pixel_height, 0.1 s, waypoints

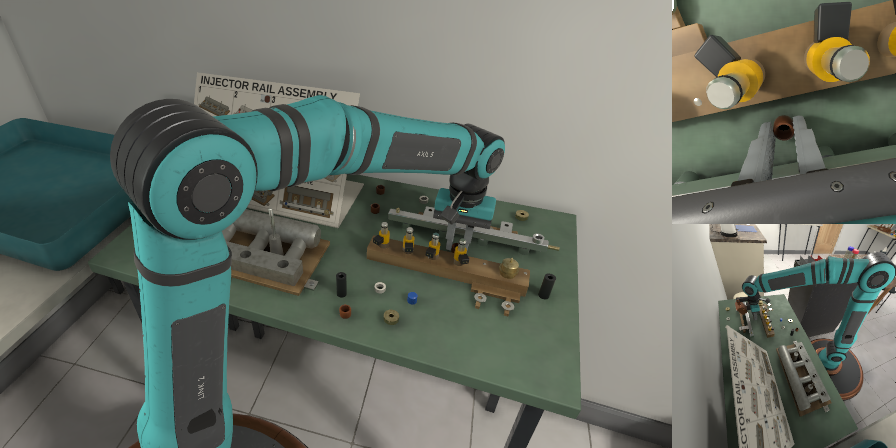R 240 651 735, -1 100 -1, -93 0 36, 21. Camera 671, -2 62 78, 100 3 0

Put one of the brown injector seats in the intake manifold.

R458236041500502500480
